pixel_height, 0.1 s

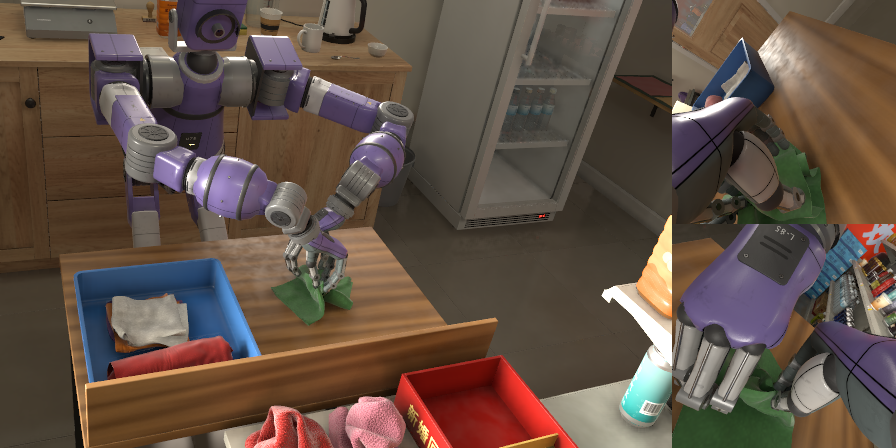R 108 871 1192, 3 100 -8, 92 0 38, 0, tips 14 35 125, 19 50 125, 4 50 126, -13 47 122. L 77 885 1263, 8 97 -21, 92 0 38, 50, tips 15 -14 124, 21 -79 126, 4 -79 126, -13 -80 122. Base. Camera 927, 8 52 85, 99 -16 0

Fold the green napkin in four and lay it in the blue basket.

R321280056t504527490i501484493m501492496r500500500 L307267037500500500499t500500500i500500500m500500500r500500500 B500500500
